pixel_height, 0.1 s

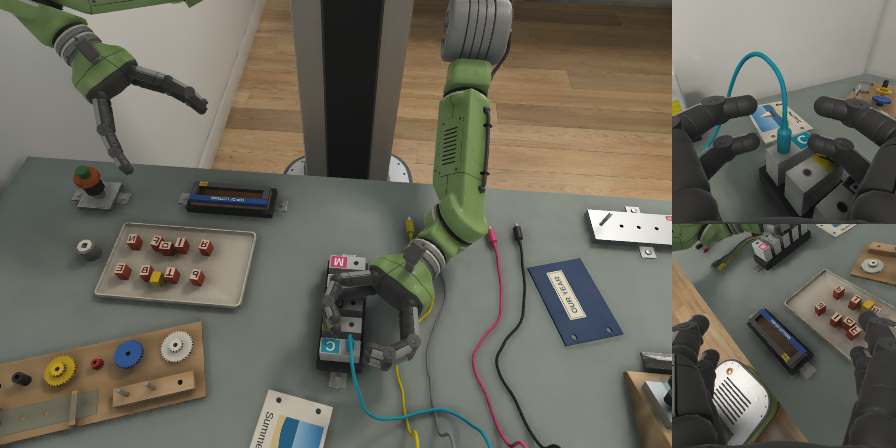R -269 474 479, 65 57 -50, -69 18 -70, 126, tips 18 -74 147, 18 74 147, -18 74 147, -18 -74 147. L 11 543 173, -67 -1 -75, -75 -1 67, 44, tips 19 31 131, 18 -29 130, -18 -29 130, -18 29 130. Base. Camera 625, 0 84 55, 100 1 0

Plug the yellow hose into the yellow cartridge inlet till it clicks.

R161132151500500500500 L349338086499500501503t500502500i500497500m500497500r500503500 B500500500
